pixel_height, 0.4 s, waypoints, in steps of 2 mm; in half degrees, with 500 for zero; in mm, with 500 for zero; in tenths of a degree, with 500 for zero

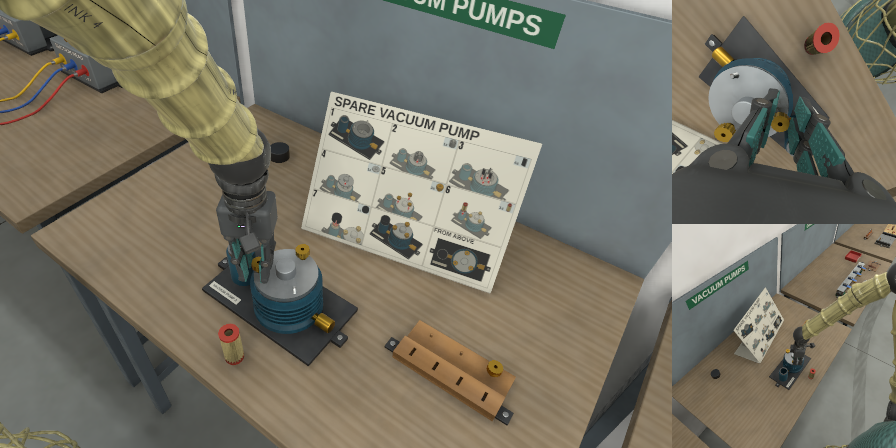R -127 636 547, 0 100 -1, -99 0 11, 24. Base. Camera 1653, 1 70 71, 100 -2 0

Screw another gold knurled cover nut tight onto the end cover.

R253263509500523500476 B500500500
